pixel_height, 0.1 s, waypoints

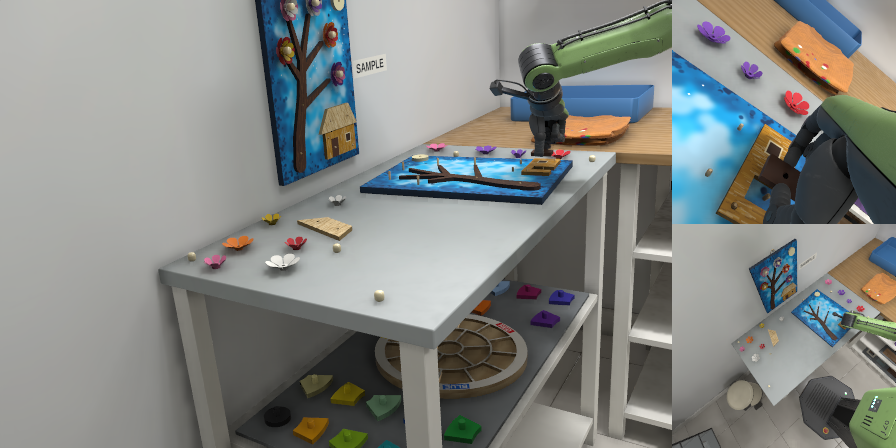R 401 332 1306, 1 100 2, 50 -2 87, 10, tips 18 29 107, 18 63 109, 7 45 63, -10 42 56. Base. Camera 379, -3 32 95, 100 10 0

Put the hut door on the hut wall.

R543163030497498503490t500509496i502489495m500500500r500500500 B500500500
